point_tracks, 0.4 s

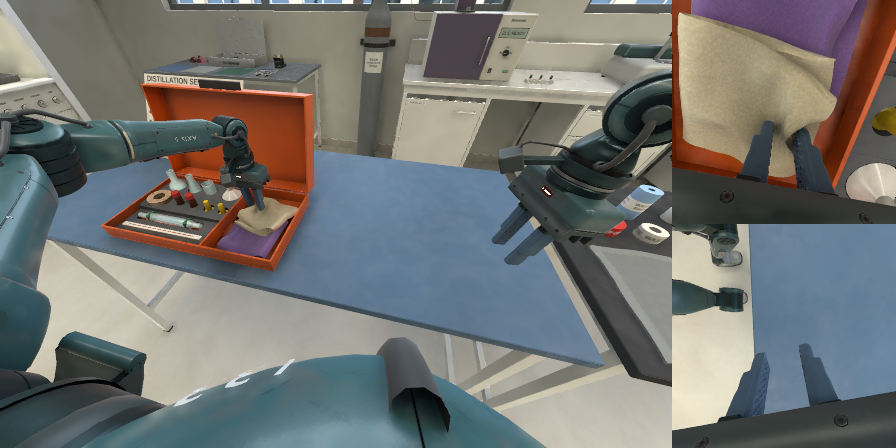R 274 37 364, -14 71 69, 1 -70 72, 31. L -229 -55 657, 5 73 68, -96 -14 23, 21. Base. Head 14 44. Camera 458, 0 -72 -69
0: (572.2, 183.9, 0.281)
1: (516.5, 259.4, 0.346)
2: (499.5, 234.6, 0.383)
10: (241.3, 166.0, 0.576)
11: (248.7, 202.9, 0.662)
12: (261.5, 204.7, 0.652)
base: (0.000, 0.000, 0.000)
head: (0.245, 0.768)

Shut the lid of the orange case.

0: (572.4, 184.2, 0.281)
1: (516.6, 259.6, 0.346)
2: (499.6, 234.8, 0.383)
10: (239.9, 165.5, 0.576)
11: (246.4, 202.4, 0.663)
12: (261.4, 204.4, 0.652)
head: (0.244, 0.768)
